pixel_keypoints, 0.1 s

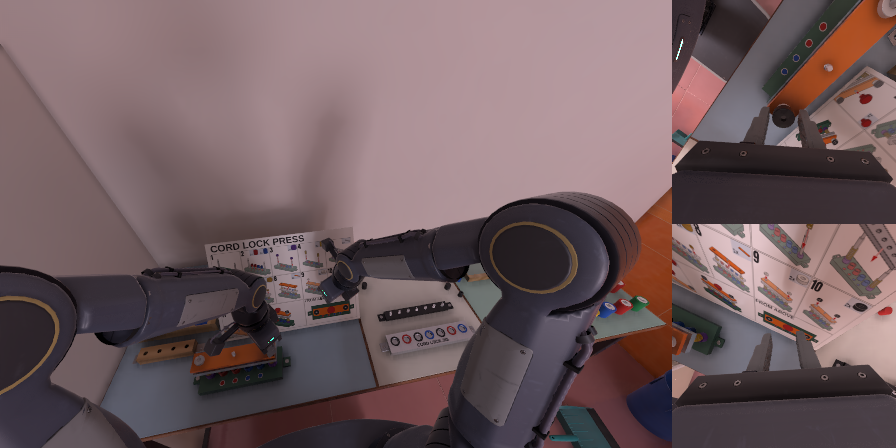R -9 191 669, -24 53 81, 76 -42 50, 32. L -174 296 593, 0 77 64, -73 -43 53, 38. Base. Camera 735, 0 -77 -64

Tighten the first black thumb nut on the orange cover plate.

R507579500489609500503594500 L419641501426674485432682518
